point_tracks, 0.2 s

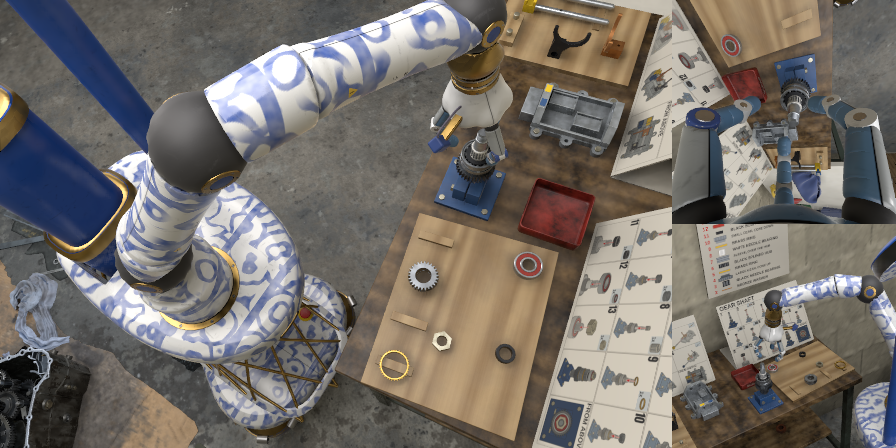R 221 -132 773, 29 38 88, -35 -81 47, 62, tips 0 -39 147, 34 20 147, -34 20 147. Base. Camera 919, -13 -40 -91
0: (475.3, 90.1, 0.668)
1: (491.4, 157.7, 0.754)
2: (465.8, 119.0, 0.792)
3: (0.000, -0.039, 0.147)
4: (0.034, 0.020, 0.147)
5: (-0.034, 0.020, 0.147)
base: (0.000, 0.000, 0.000)

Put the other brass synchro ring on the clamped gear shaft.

0: (450.9, 127.8, 0.667)
1: (479.3, 188.2, 0.749)
2: (452.7, 149.6, 0.790)
3: (0.000, -0.038, 0.147)
4: (0.033, 0.019, 0.147)
5: (-0.033, 0.019, 0.146)
